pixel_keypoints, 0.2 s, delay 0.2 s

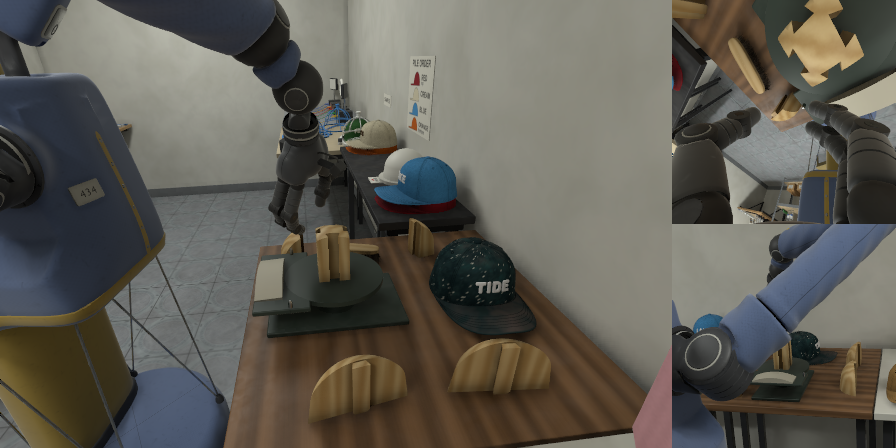R -59 -27 731, -1 67 74, -59 59 -54, 61, tips 0 -42 176, 15 41 178, -15 41 178. Base. Camera 469, -3 -90 -42

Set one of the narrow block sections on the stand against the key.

R453403615463466584454495551t500500500i500501500m500501500 B500500500
